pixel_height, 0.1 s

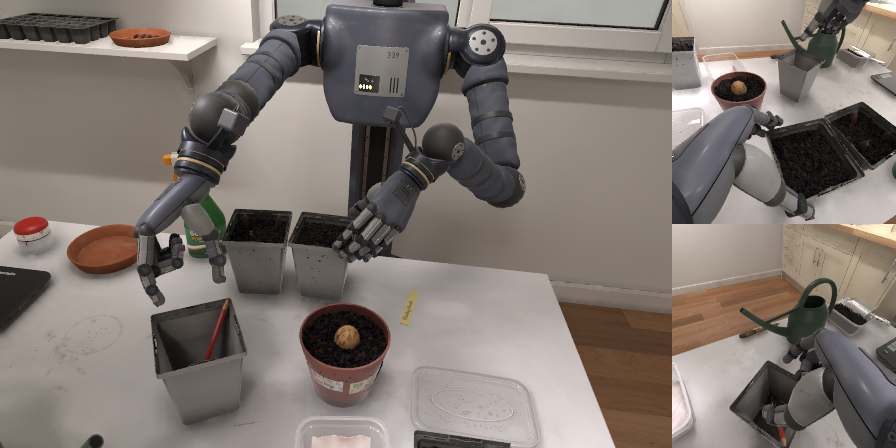R -171 378 452, 31 84 -44, -82 0 -58, 41, tips 15 9 124, 15 85 126, 6 44 74, -10 40 66, -22 39 60. L 36 444 693, -65 75 15, 23 0 97, 96, tips 17 14 122, 21 -107 124, 4 -110 123, -13 -105 121, -28 -103 102. Camera 584, 2 53 85, 100 -3 0

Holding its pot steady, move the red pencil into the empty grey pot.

R186246251500500500501t500499500i500501500m500500500r500500500l501500500 L360215169500500500500t500509495i500485491m500488492r500489494l499488491
